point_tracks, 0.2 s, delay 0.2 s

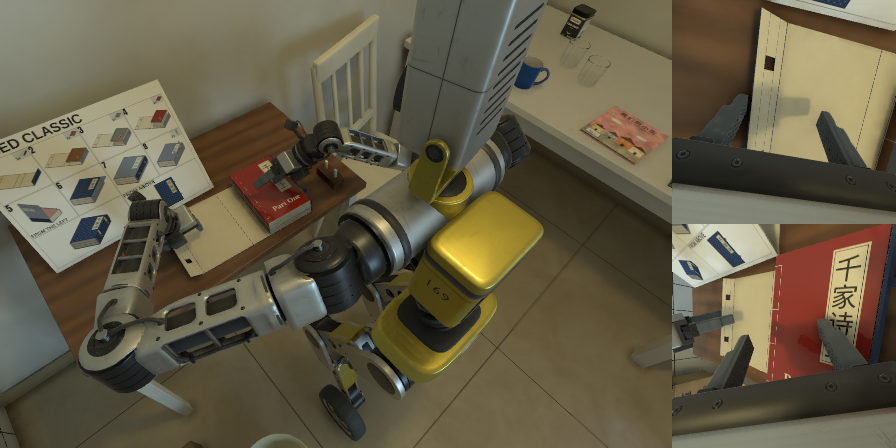R -177 -111 959, -76 43 48, 40 -27 88, 74. L -379 30 914, -10 22 97, 82 -53 20, 79. Base. Camera 821, 6 -57 -82
0: (299.7, 156.1, 0.902)
1: (255.9, 183.4, 0.918)
2: (276.4, 177.3, 1.001)
10: (164.7, 224.8, 0.798)
11: (199.5, 224.6, 0.924)
12: (163.2, 246.1, 0.904)
base: (0.000, 0.000, 0.000)

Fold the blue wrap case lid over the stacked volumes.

0: (299.7, 157.4, 0.907)
1: (256.4, 185.0, 0.923)
2: (277.1, 179.0, 1.006)
10: (154.4, 245.0, 0.792)
11: (191.3, 232.4, 0.911)
12: (164.5, 248.1, 0.912)
